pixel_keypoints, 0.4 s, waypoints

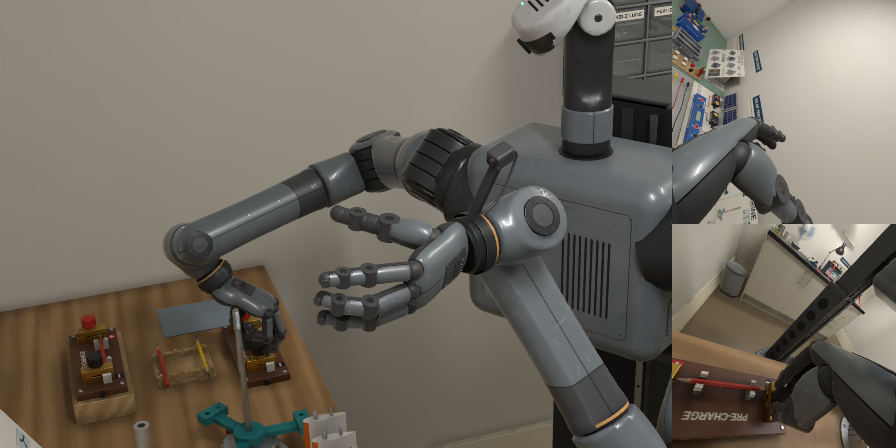R -132 206 1935, 5 91 41, 98 2 -18, 18, tips 17 27 123, 25 60 125, 6 63 125, -13 40 67. L 1 27 1107, -99 -13 2, 9 -61 79, 96, tips 17 13 122, 29 -106 123, 6 -107 125, -18 -107 121. Base. Camera 1819, -6 -91 -41

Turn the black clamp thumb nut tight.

R416584500417676500428678500t504532488i499484493m500482492r500500497 L620563500 B500500500
